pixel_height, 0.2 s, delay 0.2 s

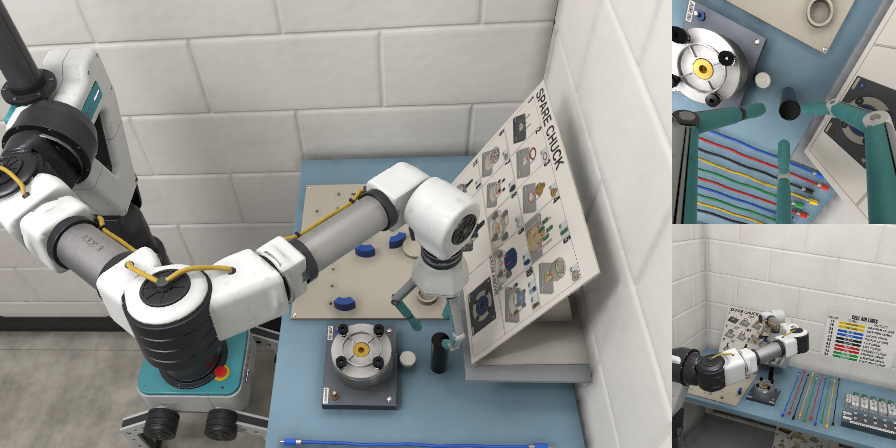R 84 935 549, 0 100 0, 99 0 -13, 49, tips 0 -31 199, 27 15 199, -27 15 199. Base. Camera 1073, -7 76 64, 100 9 0

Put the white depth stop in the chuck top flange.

R440329127500497500501t500501500i500500500m500500500 B500500500
